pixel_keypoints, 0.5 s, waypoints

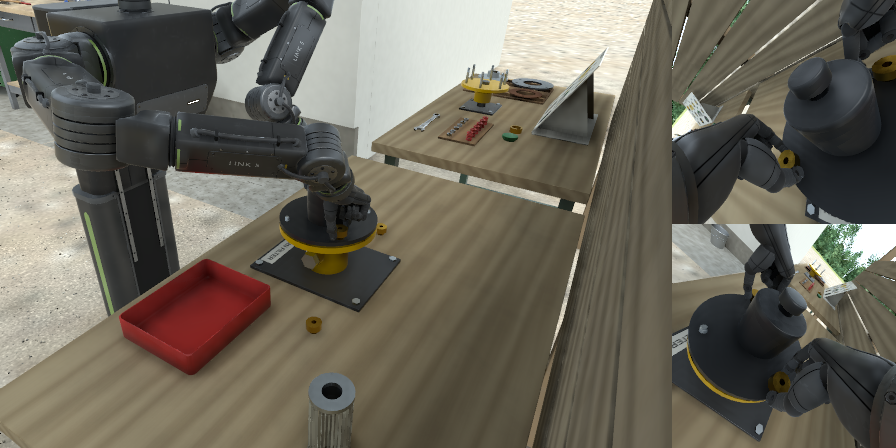R 7 11 836, -5 87 50, 51 -41 76, 13, tips 15 23 104, 12 60 105, 6 37 53, -9 36 47, -18 35 43. L -35 -73 971, -4 85 52, -98 7 -18, 13, tips 18 -22 104, 12 -59 105, 5 -38 53, -8 -36 47, -18 -36 43. Base. Camera 572, 4 -86 -51

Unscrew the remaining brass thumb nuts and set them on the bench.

R506414500492506517513507488t500495500i499502500m500499503r500500502l500498502 L483363501475441516488451485t498505500i500499500m500501503r500501502l500501501 B500500500
